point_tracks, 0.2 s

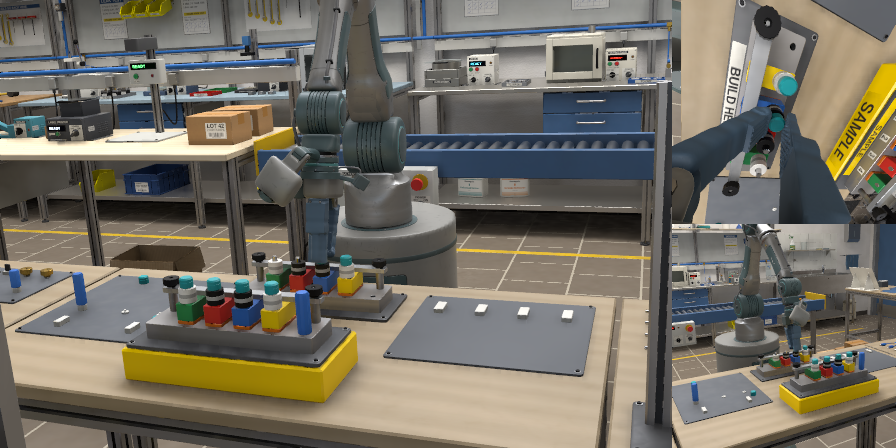R -30 56 1395, -2 100 6, -35 5 -94, 17. Base. Camera 496, -6 -97 -25
0: (319.1, 186.1, 1.388)
1: (321.9, 253.9, 1.413)
2: (314.0, 255.7, 1.377)
base: (0.000, 0.000, 0.000)

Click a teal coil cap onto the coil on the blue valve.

0: (319.4, 190.4, 1.391)
1: (321.3, 258.3, 1.411)
2: (315.2, 259.8, 1.384)
